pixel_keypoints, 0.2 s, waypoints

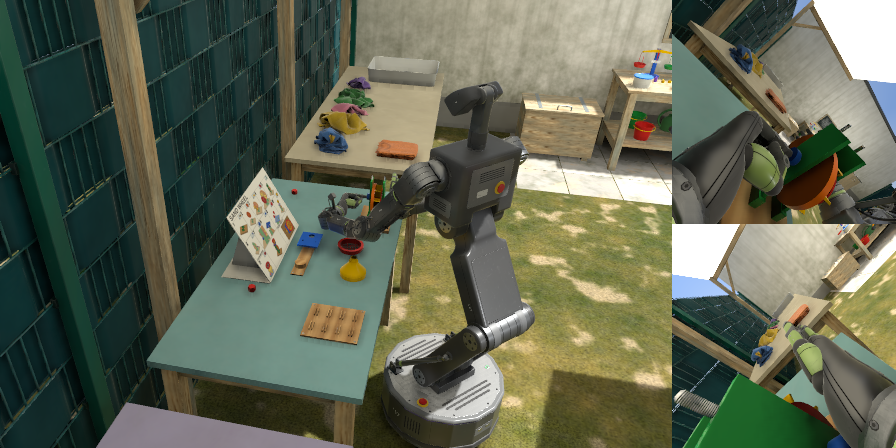R 190 -181 2529, -76 -35 54, 65 -38 66, 29, tips 56 104 74, 26 143 97, 4 153 102, -17 145 97, -40 123 85. L 124 -115 2454, 97 -14 21, 26 56 -79, 0, tips 21 -44 80, 17 -48 125, 6 -44 75, -10 -40 67, -22 -38 60. Base. Camera 1282, 2 -85 -52

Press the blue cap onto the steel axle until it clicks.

R562451500538440502543436498t500500500i501500500m500500500r500500500l500500500 L502465500529461500528457500t500500500i500501500m500500501r500500500l500500501 B500500500
